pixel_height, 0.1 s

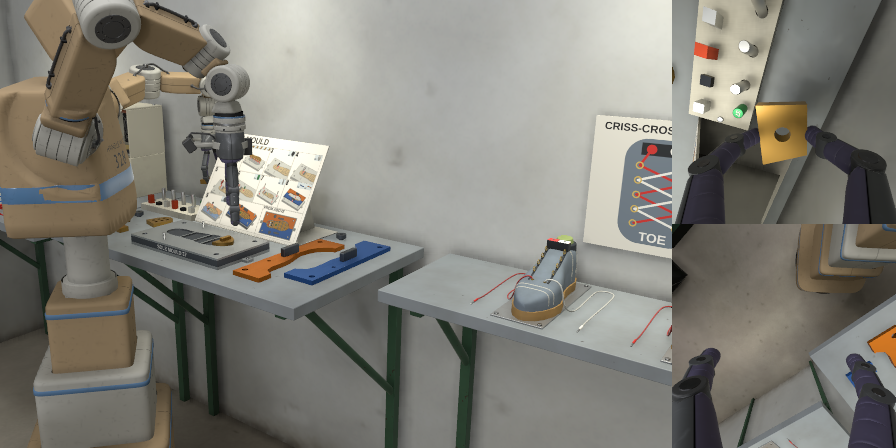R -197 338 1283, 0 100 0, -21 0 98, 126, tips 0 -74 146, 0 74 147. L -404 484 2231, 0 100 1, 29 -1 96, 42, tips 0 29 146, 0 -30 146. Base. Camera 593, 0 28 96, 100 0 0

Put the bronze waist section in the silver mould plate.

R232207255 L212176110500500500485t500477492i500533488 B499500502
